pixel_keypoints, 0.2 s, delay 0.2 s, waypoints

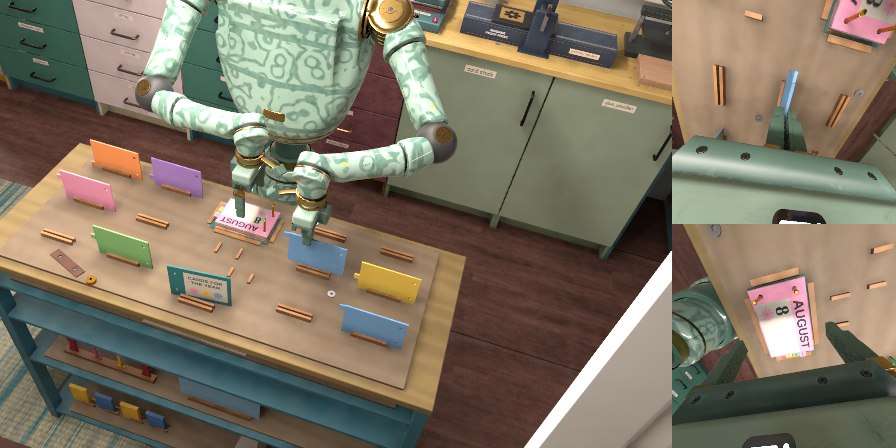R -214 -68 1514, -10 69 72, -30 67 -68, 110. L -66 34 1408, -9 69 72, 30 -67 68, 3. Base. Camera 1166, 10 -69 -72

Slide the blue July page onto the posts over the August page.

R412391494418433491401475480 L468430459466479466463487470 B501500501
